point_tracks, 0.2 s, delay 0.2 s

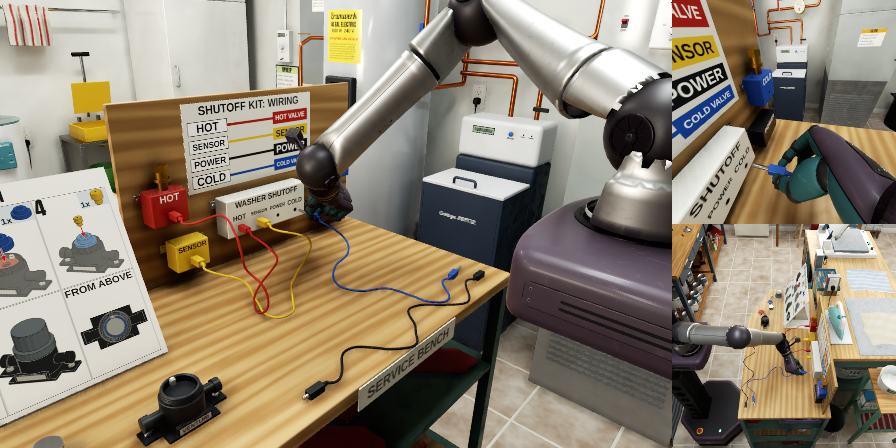R -46 -23 1048, -44 54 71, 73 -24 64, 2, tips 16 35 124, 16 59 125, 7 45 63, -10 43 56, -22 42 51. Base. Camera 467, 2 -93 -37
0: (338.7, 178.5, 0.963)
1: (310.1, 213.3, 1.042)
2: (317.7, 211.1, 1.055)
3: (0.016, 0.035, 0.124)
4: (0.016, 0.059, 0.125)
5: (0.007, 0.045, 0.063)
6: (-0.010, 0.043, 0.056)
7: (-0.022, 0.042, 0.051)
base: (0.000, 0.000, 0.000)

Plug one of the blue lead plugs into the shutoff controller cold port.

0: (332.9, 176.5, 0.975)
1: (304.1, 211.5, 1.051)
2: (311.0, 209.3, 1.065)
3: (0.016, 0.042, 0.122)
4: (0.017, 0.052, 0.123)
5: (0.006, 0.045, 0.064)
6: (-0.011, 0.043, 0.056)
